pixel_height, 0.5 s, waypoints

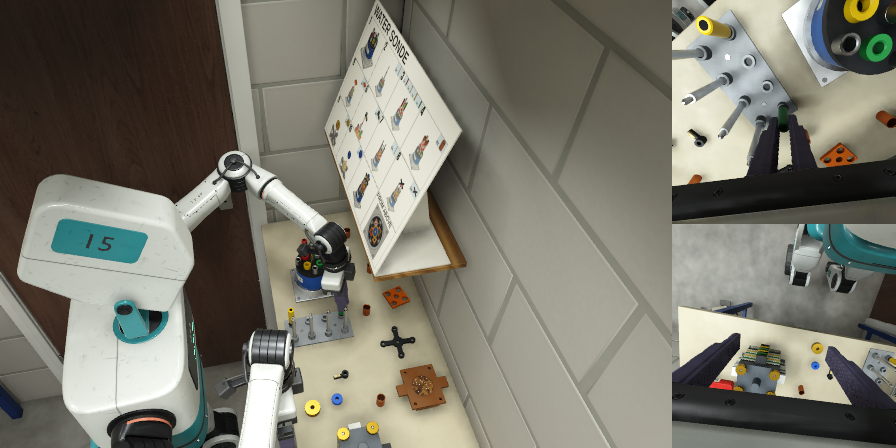R -98 992 436, 0 100 0, -25 0 97, 128. L 26 1187 847, 13 99 -3, 22 0 97, 14. Base. Camera 1254, 0 72 70, 100 -1 0

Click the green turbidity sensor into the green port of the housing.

L340291107500500500486 B500500500
